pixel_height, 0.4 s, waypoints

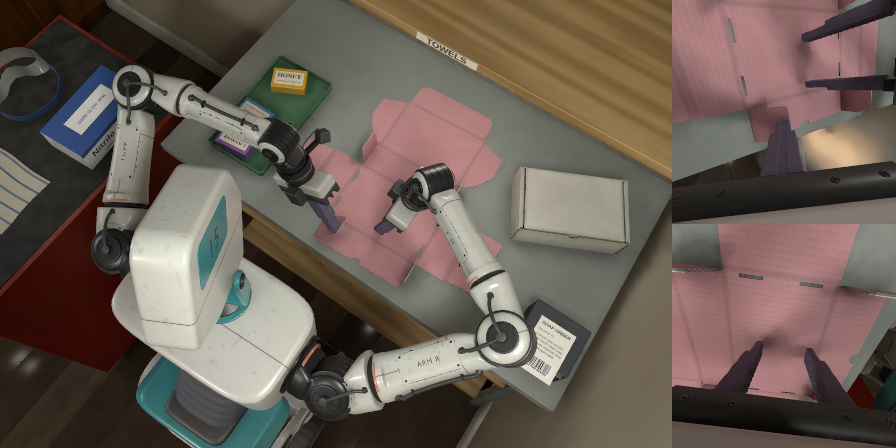R 119 1175 485, -22 96 15, -55 0 -83, 66. L -7 1147 454, 38 88 -28, 74 -47 -47, 0. Base. Camera 1204, 0 93 37, 100 0 0

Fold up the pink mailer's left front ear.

R366204017514500521500 L307234054498502523501 B500500500
